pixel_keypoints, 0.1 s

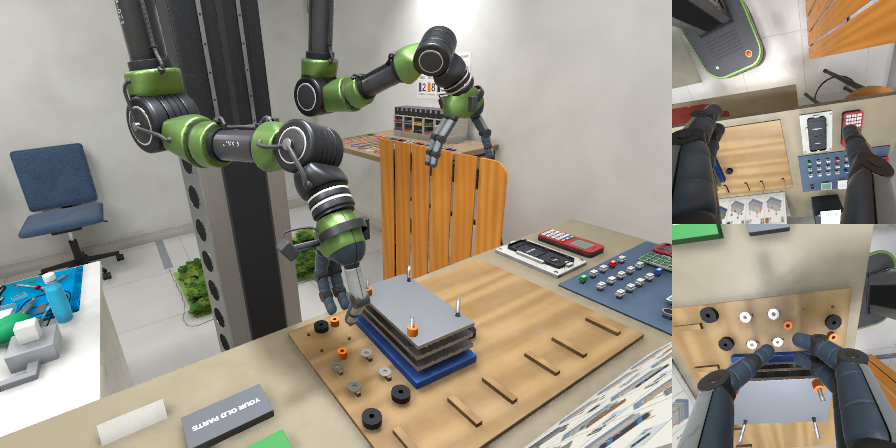R 12 123 575, 7 92 38, -48 -30 82, 20, tips 0 -19 146, 12 18 147, -12 18 147. L 285 -155 896, 7 92 37, 96 -16 22, 126, tips 0 75 145, 12 -74 147, -12 -74 147. Base. Camera 429, -7 -93 -37

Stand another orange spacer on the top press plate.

R499536525512653526497636516t500499499i500500500m500500500 L626316500 B500500500
